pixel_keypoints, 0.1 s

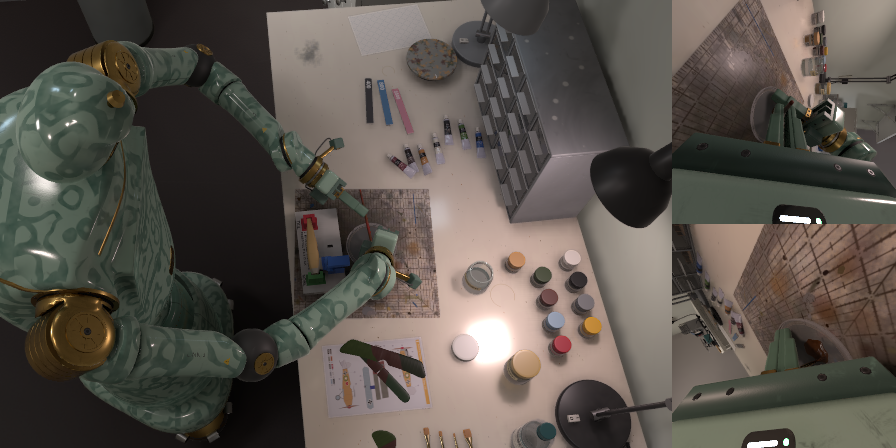R 116 34 1473, 21 -34 92, -23 89 38, 0. L 56 -31 1445, 77 60 22, 17 14 -97, 4. Base. Camera 1354, 3 -44 -90

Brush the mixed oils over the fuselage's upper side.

R541552505550517505548528505 L488426503529476506528474501
